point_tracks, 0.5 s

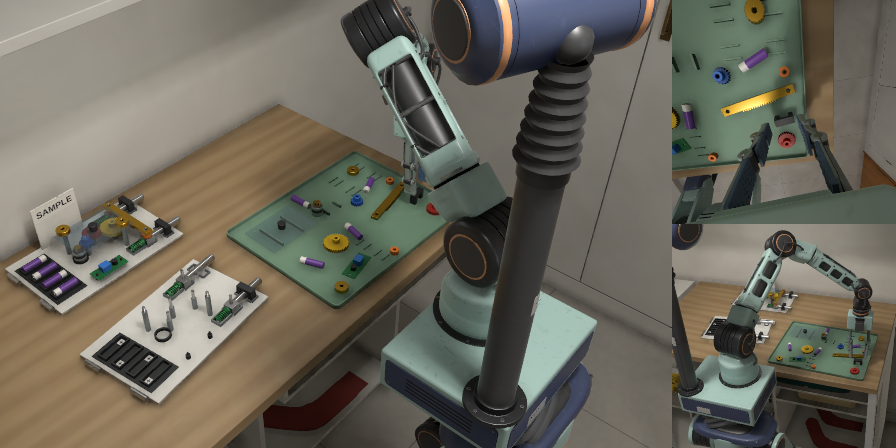R 175 -98 1684, 6 80 60, 56 -53 64, 46. Base. Camera 1068, 0 -77 -64
0: (416.3, 129.5, 1.611)
1: (408.5, 185.2, 1.663)
2: (423.6, 170.3, 1.705)
base: (0.000, 0.000, 0.000)

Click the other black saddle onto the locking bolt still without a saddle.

0: (415.4, 139.2, 1.627)
1: (407.4, 194.0, 1.679)
2: (422.4, 179.0, 1.721)
